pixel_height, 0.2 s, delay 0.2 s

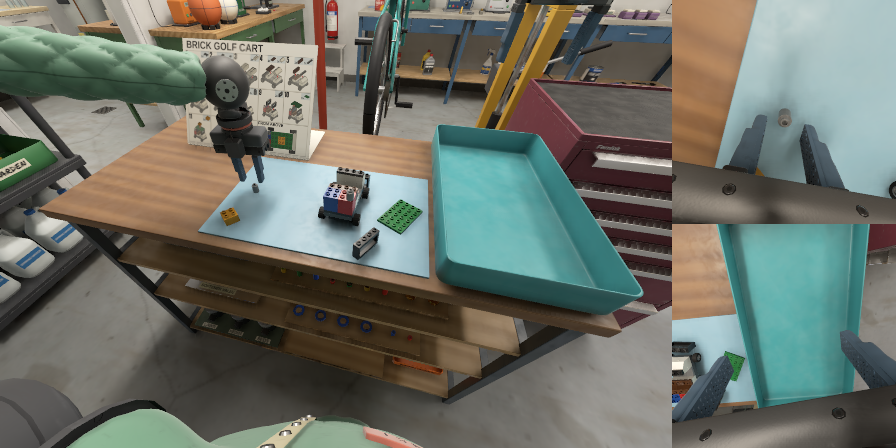R 377 119 556, 0 100 0, 99 0 -11, 110. L -209 363 512, 0 100 0, 99 0 -11, 36. Camera 416, 0 72 69, 100 0 0

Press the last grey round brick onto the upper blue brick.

R535054297500500500500 L253182034500500500500
